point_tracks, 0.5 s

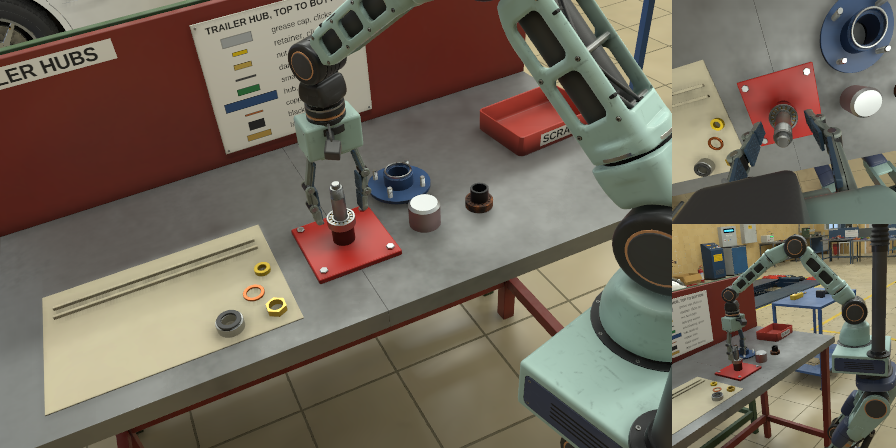R 7 -33 1125, 12 77 63, 92 -32 21, 72. Base. Camera 1619, -13 -77 -62
0: (330.1, 146.8, 1.049)
1: (314.5, 212.4, 1.115)
2: (362.5, 196.0, 1.134)
base: (0.000, 0.000, 0.000)

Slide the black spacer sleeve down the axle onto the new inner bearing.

0: (337.9, 89.3, 0.992)
1: (327.2, 160.1, 1.060)
2: (365.4, 147.7, 1.075)
